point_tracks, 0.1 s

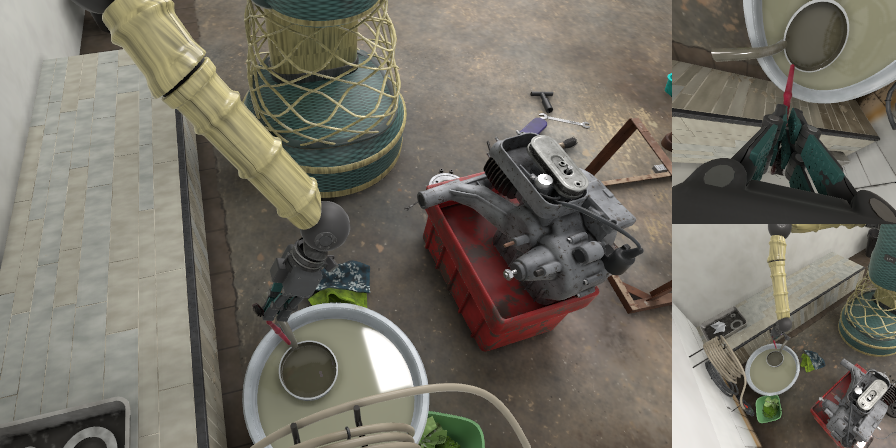R -118 172 918, -43 73 53, 27 66 -70, 5. Camera 1193, 0 -59 -81
0: (299.1, 268.6, 0.854)
1: (274.6, 304.5, 0.927)
2: (276.8, 314.6, 0.909)

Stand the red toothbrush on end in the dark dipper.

0: (309.4, 284.9, 0.843)
1: (283.9, 320.6, 0.914)
2: (287.3, 328.9, 0.902)
